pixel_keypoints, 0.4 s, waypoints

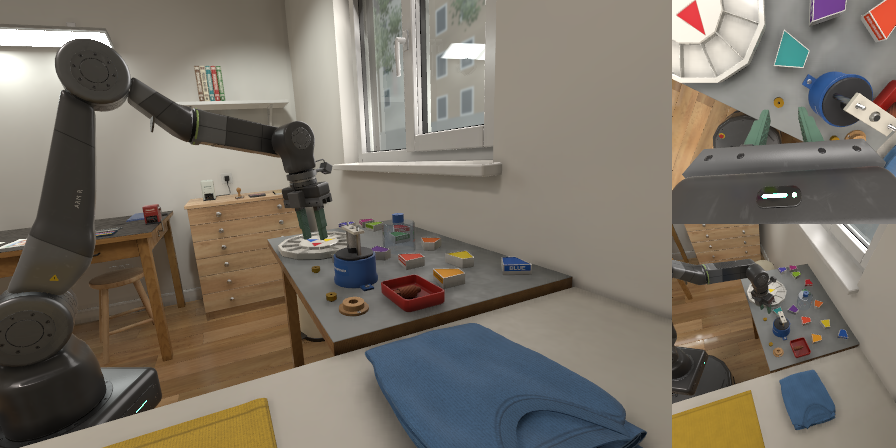R -51 24 777, 19 95 25, 81 -1 -59, 40. Camera 280, -8 -97 -21

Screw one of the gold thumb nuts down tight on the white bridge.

R473471523467541510488544522
